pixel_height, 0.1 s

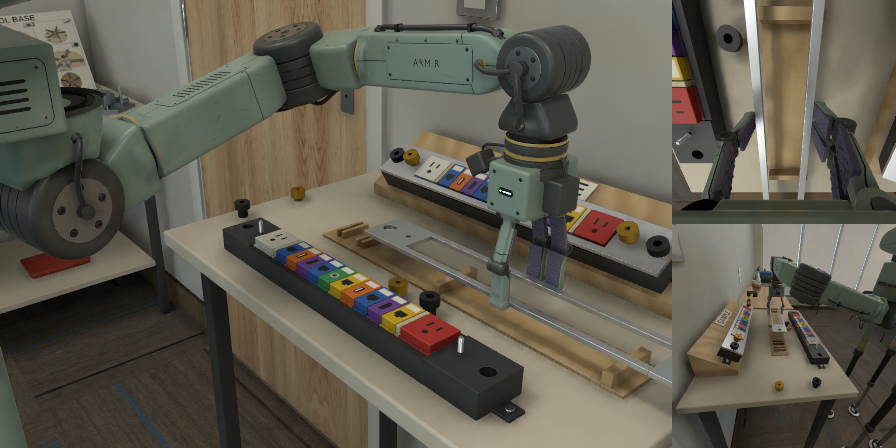R 202 381 692, 0 100 0, 80 0 60, 65. Base. Camera 438, -1 40 92, 100 2 0

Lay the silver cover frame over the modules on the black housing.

R486259082500500500490 B500500500
